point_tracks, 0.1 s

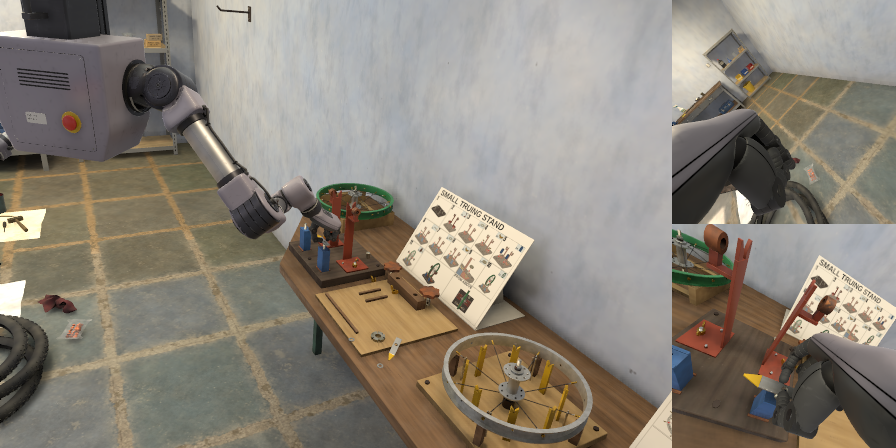R -35 58 1624, -11 85 51, 96 -5 29, 3, tips 15 32 109, 22 57 110, 5 45 63, -12 43 56, -28 41 51. L -948 -253 1791, -6 90 43, 17 43 -89, 0, tips 21 -44 81, 20 -47 125, 5 -44 74, -11 -40 66, -27 -38 60. Base. Camera 871, 6 -90 -42
0: (327.9, 208.6, 1.563)
1: (320.3, 241.7, 1.620)
2: (327.5, 241.3, 1.627)
3: (0.015, 0.032, 0.109)
4: (0.022, 0.057, 0.110)
5: (0.005, 0.045, 0.063)
6: (-0.012, 0.043, 0.056)
7: (-0.028, 0.041, 0.051)
10: (57.3, 116.3, 1.740)
11: (62.4, 151.2, 1.782)
12: (64.1, 149.5, 1.800)
13: (0.021, -0.044, 0.081)
14: (0.020, -0.047, 0.125)
15: (0.005, -0.044, 0.074)
16: (-0.011, -0.040, 0.066)
17: (-0.027, -0.038, 0.060)
base: (0.000, 0.000, 0.000)

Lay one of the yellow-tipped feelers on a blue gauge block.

0: (328.0, 209.0, 1.564)
1: (321.0, 242.0, 1.622)
2: (327.1, 241.6, 1.628)
3: (0.019, 0.045, 0.103)
4: (0.021, 0.045, 0.103)
5: (0.005, 0.045, 0.064)
14: (0.020, -0.048, 0.125)
15: (0.005, -0.043, 0.075)
17: (-0.027, -0.037, 0.060)
